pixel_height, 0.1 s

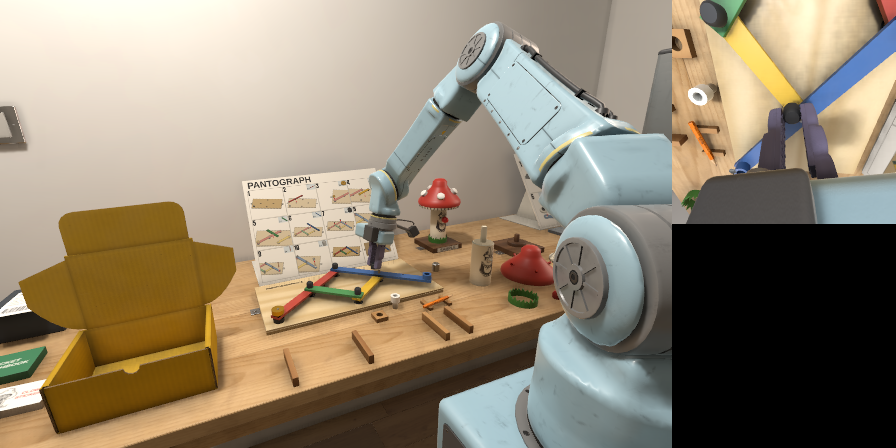R 84 331 751, -17 98 -12, -55 0 83, 15. Base. Camera 403, -1 29 96, 100 5 0

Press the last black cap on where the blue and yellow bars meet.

R379260070500500500485
